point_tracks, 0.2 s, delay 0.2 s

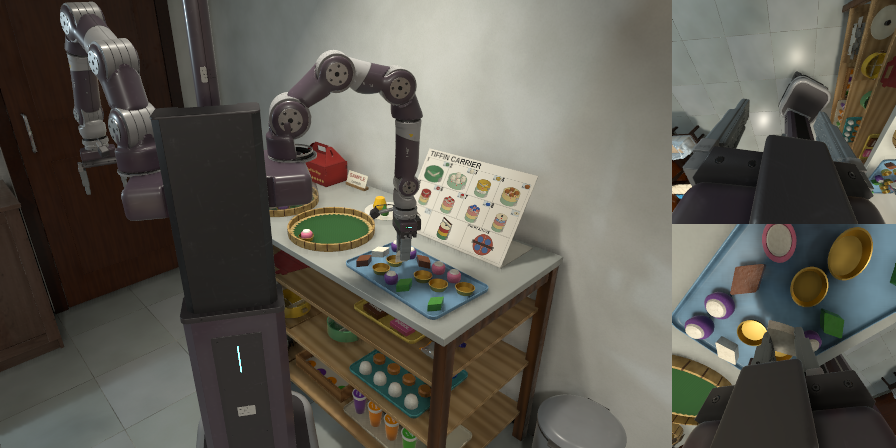R 202 87 1472, 2 90 43, 14 42 -90, 30. L -702 -115 1501, 3 90 43, 90 -21 38, 94. Base. Camera 790, -3 -90 -43
0: (403.8, 215.6, 1.421)
1: (400.1, 248.1, 1.495)
2: (404.5, 256.0, 1.450)
10: (96.4, 147.5, 1.450)
11: (125.6, 182.1, 1.523)
12: (85.4, 188.9, 1.479)
base: (0.000, 0.000, 0.000)

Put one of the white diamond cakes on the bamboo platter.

0: (388.3, 201.7, 1.480)
1: (384.9, 233.7, 1.554)
2: (390.1, 240.6, 1.510)
10: (96.4, 147.5, 1.450)
11: (125.5, 182.2, 1.523)
12: (85.4, 189.0, 1.480)
